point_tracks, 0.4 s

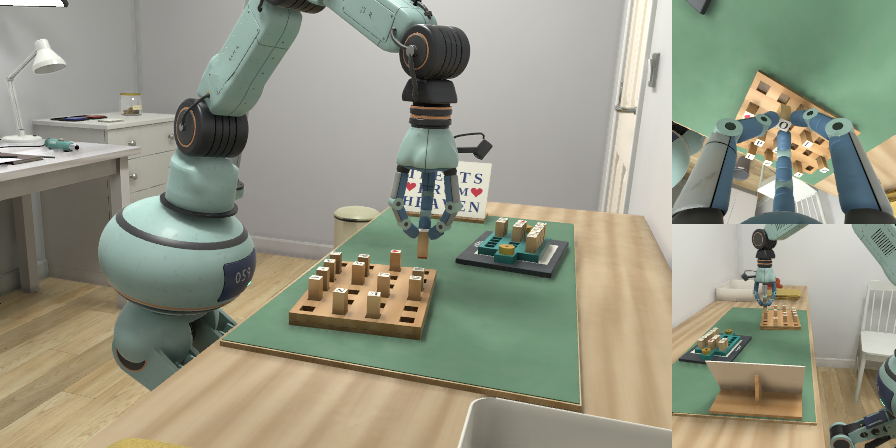R 130 6 960, -3 97 24, -21 23 -95, 16, tips 0 -15 146, 15 8 146, -14 8 146. Base. Camera 345, 3 -97 -24
0: (427.8, 145.7, 0.931)
1: (423.7, 223.9, 0.977)
2: (421.8, 229.7, 0.943)
3: (0.000, -0.015, 0.146)
4: (0.015, 0.008, 0.146)
5: (-0.014, 0.008, 0.146)
base: (0.000, 0.000, 0.000)

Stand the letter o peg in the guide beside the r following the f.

0: (444.9, 125.3, 0.950)
1: (437.0, 203.7, 0.990)
2: (442.0, 206.8, 0.969)
3: (0.000, -0.013, 0.145)
4: (0.011, 0.007, 0.145)
5: (-0.010, 0.006, 0.145)
